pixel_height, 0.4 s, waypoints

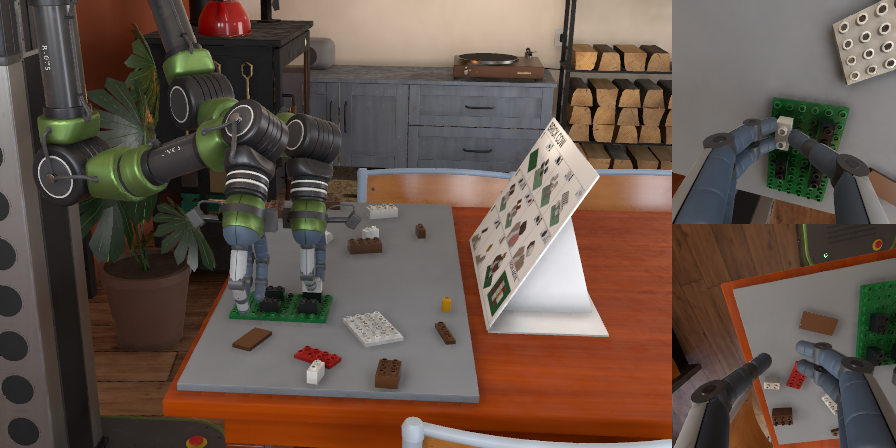R -127 494 1118, 0 100 0, 16 0 99, 26, tips 0 -22 146, 12 21 147, -12 21 147. L -41 551 1316, 3 98 19, -10 19 -98, 9, tips 0 12 143, 12 -14 146, -12 -14 146. Base. Camera 610, 0 33 95, 100 0 0

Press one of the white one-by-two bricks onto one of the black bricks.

R247296115500500500499t500500500i500501499m500500500 L311280056501500501491t500493497i500507498m500507498 B500500500
